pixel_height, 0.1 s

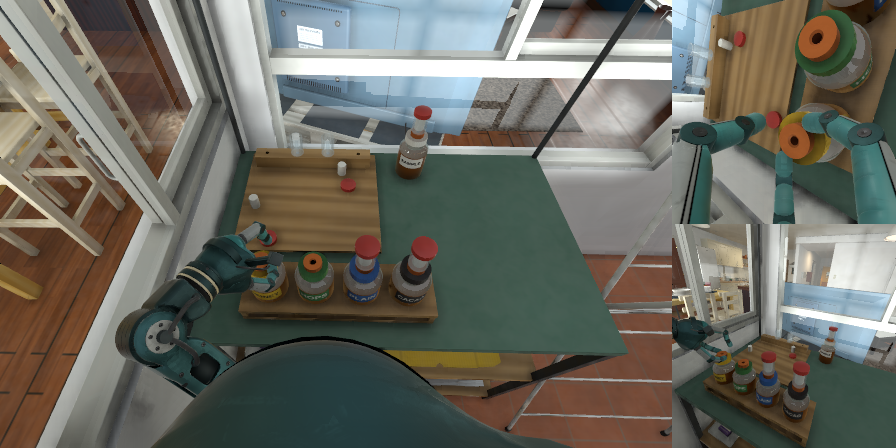R -142 536 302, 27 76 59, -33 65 -68, 43, tips 0 -29 152, 25 15 152, -26 15 152. Base. Head -8 55. Camera 714, 0 82 57, 100 0 0

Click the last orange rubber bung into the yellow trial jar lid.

R260254179500500500506t500497500i503502500m497501501 B500500500 E501500
